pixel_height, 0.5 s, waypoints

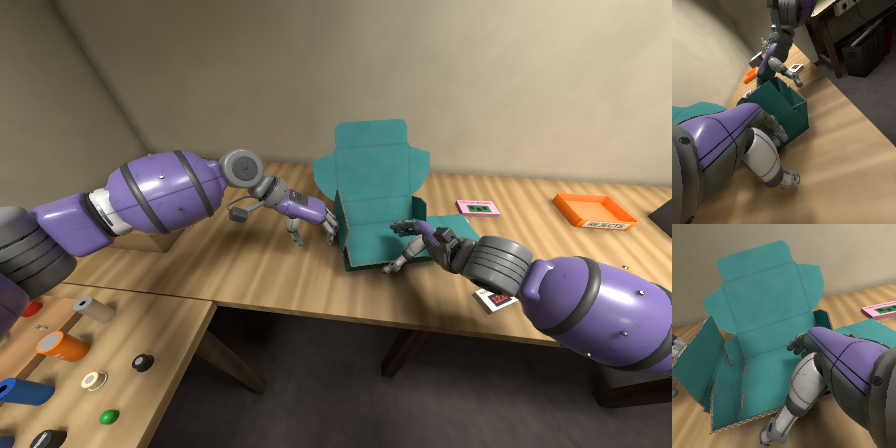R 125 411 322, -68 71 19, 33 7 94, 96, tips 13 -21 118, 21 113 120, 4 115 120, -12 116 116. L -52 408 340, 8 100 0, -100 8 -5, 50, tips 15 -14 125, 21 -79 125, 5 -79 125, -12 -80 121. Base. Head 0 46. Camera 473, 0 72 69, 100 0 0

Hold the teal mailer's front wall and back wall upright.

R389246062500498500500t502499500i500501499m500500501r500500500 L314242049498500542501t500500500i500500500m499499501r500500500 B500500500 E500500
